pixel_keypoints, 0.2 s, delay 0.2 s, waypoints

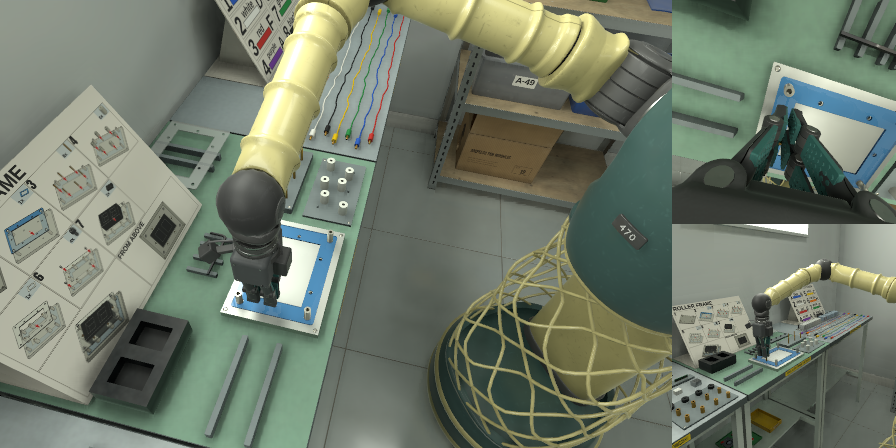R -125 118 739, -6 63 78, 22 -75 62, 5. Base. Camera 1568, 6 -63 -77

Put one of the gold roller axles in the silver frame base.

R422540499426608501429594497 B500500500
